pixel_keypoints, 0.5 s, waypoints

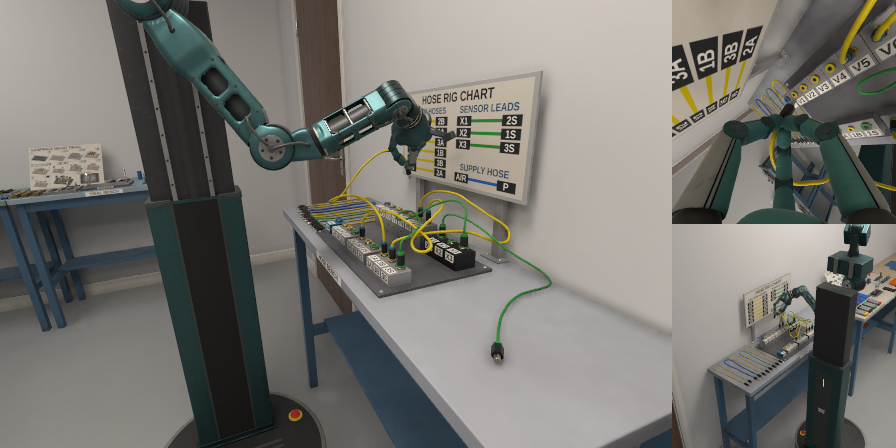R 192 -167 927, 8 54 84, -81 52 -26, 3, tips 0 -11 153, 6 4 152, -10 6 153. Base. Camera 1230, -6 -95 -30

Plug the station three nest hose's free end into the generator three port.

R579383515572427515567430517t500502499i500500500m503498499 B500500500
